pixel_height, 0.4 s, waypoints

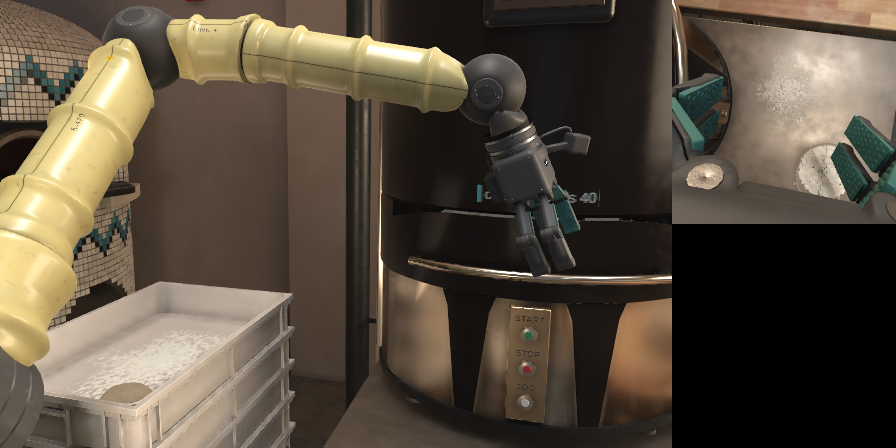R 293 172 779, 43 90 1, -39 20 -90, 112. Camera 588, 0 17 99, 100 0 0

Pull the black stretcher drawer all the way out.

R519248397522486511501
